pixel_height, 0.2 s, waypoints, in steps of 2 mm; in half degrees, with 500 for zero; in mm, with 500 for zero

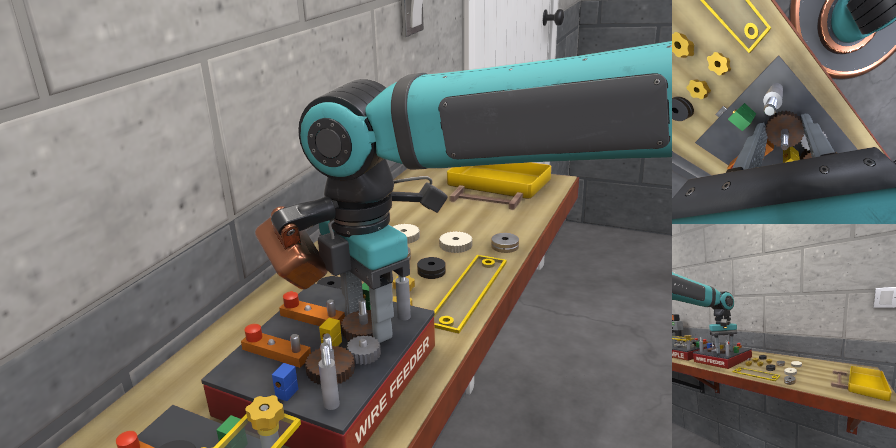R 0 401 603, 0 100 0, 50 0 -87, 48. Camera 1350, -4 42 91, 100 9 0

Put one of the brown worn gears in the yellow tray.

R362251514500500500490
